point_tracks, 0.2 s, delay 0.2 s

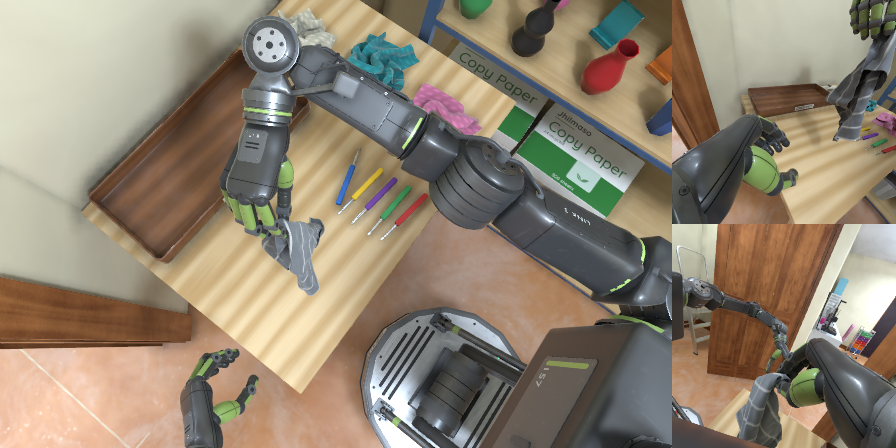R -74 1 618, 16 68 71, -42 70 -58, 0, tips 15 44 122, 22 56 125, 4 54 124, -12 51 122, -28 53 109. L -155 237 746, 48 -31 82, 67 73 -11, 35, tips 15 -22 124, 21 -72 125, 4 -72 125, -13 -72 122, -28 -75 109. Base. Camera 933, 1 -25 -97
0: (255.0, 153.7, 0.533)
1: (284.0, 218.9, 0.624)
2: (276.7, 229.3, 0.613)
3: (0.015, 0.044, 0.122)
4: (0.022, 0.056, 0.125)
5: (0.004, 0.054, 0.124)
6: (-0.012, 0.051, 0.122)
7: (-0.028, 0.053, 0.109)
10: (185.3, 417.1, 0.648)
11: (251.2, 381.4, 0.743)
12: (229.2, 355.5, 0.749)
13: (0.015, -0.022, 0.124)
14: (0.021, -0.072, 0.125)
15: (0.004, -0.072, 0.125)
16: (-0.013, -0.072, 0.122)
17: (-0.028, -0.075, 0.109)
base: (0.000, 0.000, 0.000)

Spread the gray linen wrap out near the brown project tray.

3: (0.017, 0.051, 0.119)
4: (0.021, 0.049, 0.123)
5: (0.004, 0.053, 0.124)
6: (-0.013, 0.052, 0.122)
7: (-0.028, 0.054, 0.109)
10: (185.3, 417.3, 0.648)
11: (251.2, 381.5, 0.743)
12: (229.1, 355.6, 0.749)
